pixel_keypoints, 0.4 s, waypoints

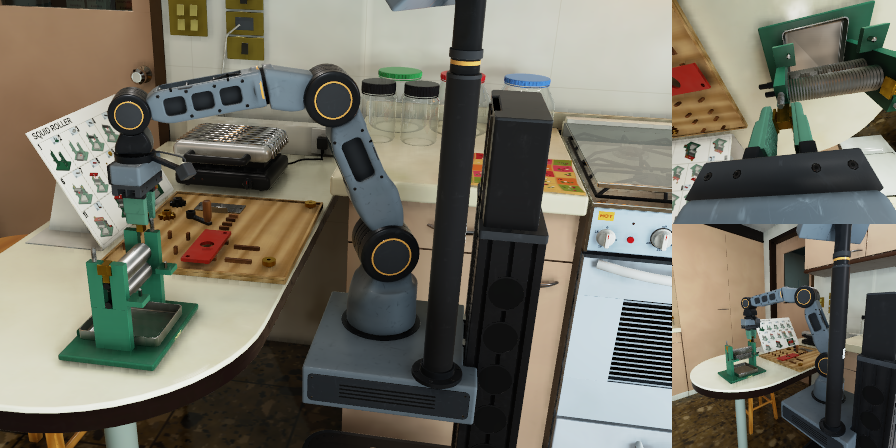R -349 -17 1263, -2 92 38, -16 37 -91, 21. Base. Camera 1436, 2 -93 -38

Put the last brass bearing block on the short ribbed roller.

R300396503308489495304495510 B500500500
